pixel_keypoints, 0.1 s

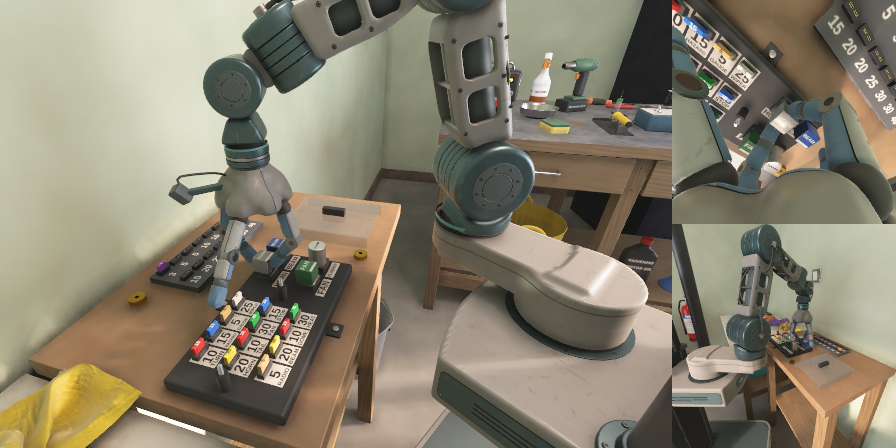R -118 53 565, 2 87 49, 30 -48 83, 160, tips 0 -126 136, 20 0 154, 0 94 157, -20 0 155. Base. Camera 387, -2 -87 -50

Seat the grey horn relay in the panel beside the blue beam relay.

R418458515399610515451516512t500500500i484500492m500500500r517500491 B500500500
